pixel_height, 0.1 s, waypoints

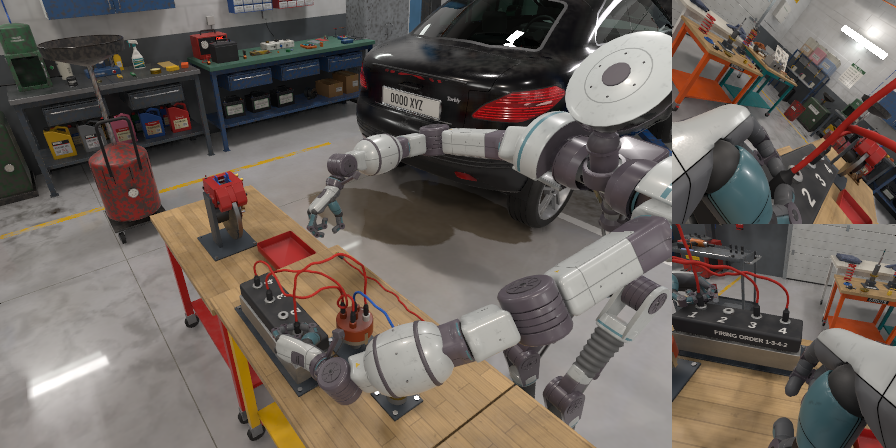R -57 825 1268, 18 92 -35, -89 0 -46, 16, tips 24 33 133, 26 84 135, 9 55 93. L -138 863 875, 0 29 96, 100 0 0, 2, tips 27 -42 133, 27 -74 134, 9 -56 78. Base. Camera 1009, -2 52 85, 100 4 0

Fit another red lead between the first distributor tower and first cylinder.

R328234186499501500501t500500500i500501500m500500500 L297325147500500500498t503477488i506524484m500500500 B500500500
